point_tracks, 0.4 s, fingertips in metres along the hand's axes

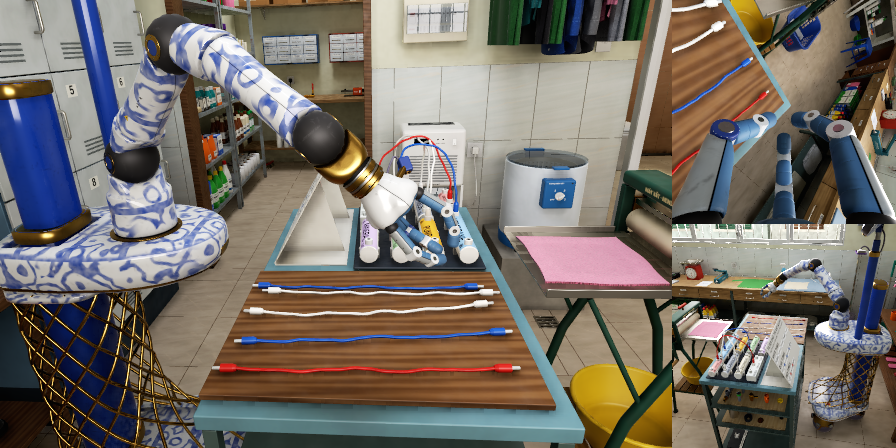R 162 37 707, 74 64 21, 27 -1 -96, 21, tips 0 -19 147, 16 9 147, -16 9 147. Base. Camera 1345, -4 -93 -37
0: (383.8, 196.4, 0.682)
1: (433.6, 246.3, 0.726)
2: (446.7, 247.3, 0.687)
3 thumb: (0.000, -0.019, 0.147)
4 index: (0.016, 0.009, 0.147)
5 middle: (-0.016, 0.009, 0.147)
base: (0.000, 0.000, 0.000)

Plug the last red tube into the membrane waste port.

0: (406.2, 263.9, 0.719)
1: (454.5, 306.8, 0.760)
2: (467.7, 310.6, 0.720)
